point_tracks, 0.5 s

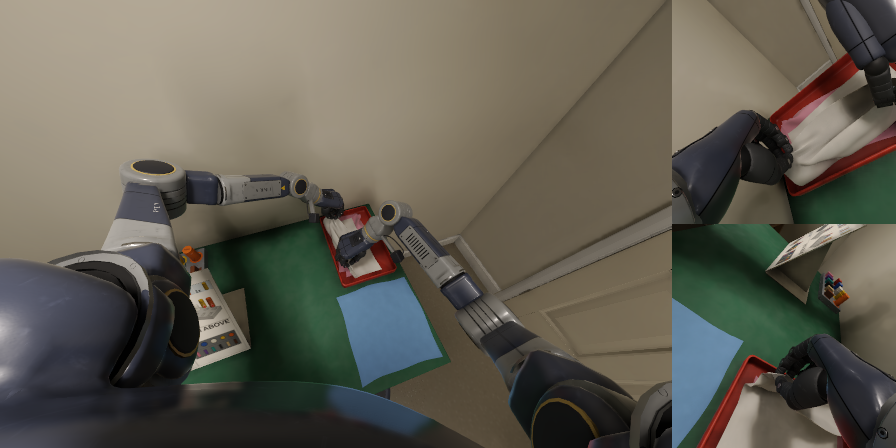R 49 124 729, 0 56 83, -97 21 -13, 0, tips 17 46 120, 21 60 124, 4 59 124, -13 57 122, -28 59 109. L -14 -27 815, -3 49 87, -94 28 -19, 0, tips 17 -45 121, 21 -59 125, 4 -55 124, -12 -53 122, -27 -54 109. Base. Head 12 56. Camera 758, 0 -56 -83
0: (352.2, 243.2, 0.630)
1: (352.9, 260.3, 0.731)
2: (347.0, 261.7, 0.728)
3: (0.017, 0.046, 0.120)
4: (0.021, 0.060, 0.124)
5: (0.004, 0.059, 0.124)
6: (-0.013, 0.057, 0.122)
7: (-0.028, 0.059, 0.109)
10: (331.8, 195.8, 0.711)
11: (328.6, 216.3, 0.813)
12: (333.8, 214.8, 0.817)
13: (0.017, -0.045, 0.121)
14: (0.021, -0.059, 0.125)
15: (0.004, -0.055, 0.124)
16: (-0.012, -0.053, 0.122)
17: (-0.027, -0.054, 0.109)
base: (0.000, 0.000, 0.000)
head: (0.210, 0.977)

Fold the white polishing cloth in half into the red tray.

0: (356.9, 245.4, 0.650)
1: (357.0, 261.7, 0.751)
2: (351.1, 263.0, 0.749)
3: (0.017, 0.054, 0.116)
4: (0.021, 0.051, 0.121)
5: (0.004, 0.056, 0.123)
6: (-0.013, 0.058, 0.122)
10: (337.7, 199.6, 0.735)
11: (333.9, 219.1, 0.837)
12: (338.9, 217.6, 0.841)
13: (0.017, -0.056, 0.117)
14: (0.020, -0.047, 0.121)
15: (0.004, -0.052, 0.123)
